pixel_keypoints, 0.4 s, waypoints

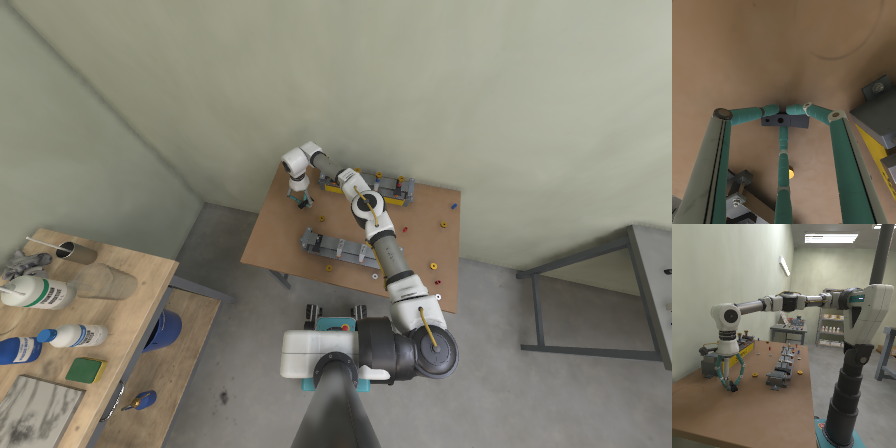R -153 -109 1166, 0 41 91, 98 -18 8, 23, tips 0 -15 200, 10 5 200, -23 13 200. Base. Camera 1030, 0 -41 -91

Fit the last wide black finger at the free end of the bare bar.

R464444500465465501469464499t500518493i480489490m523488492 B500500500
